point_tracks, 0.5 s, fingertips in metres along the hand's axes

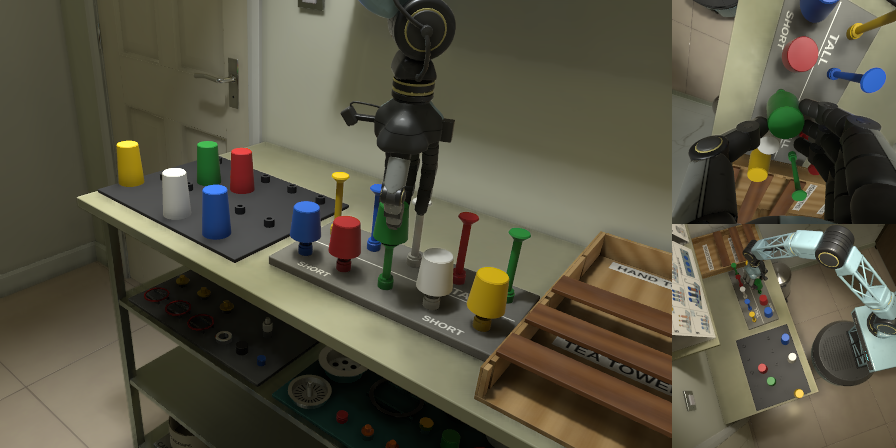R 101 -28 897, -4 87 50, 33 -46 83, 42, tips 0 -32 175, 30 27 177, 0 33 178, -30 26 177. Camera 540, 6 -90 -44
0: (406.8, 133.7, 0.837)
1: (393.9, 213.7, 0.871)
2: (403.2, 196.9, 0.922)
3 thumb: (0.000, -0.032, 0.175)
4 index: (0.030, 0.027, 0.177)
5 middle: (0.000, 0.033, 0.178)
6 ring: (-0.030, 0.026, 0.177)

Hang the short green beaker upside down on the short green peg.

0: (402.9, 166.4, 0.858)
1: (391.8, 240.8, 0.899)
2: (398.8, 226.9, 0.938)
3 thumb: (0.000, -0.024, 0.174)
4 index: (0.030, 0.025, 0.177)
5 middle: (0.000, 0.024, 0.176)
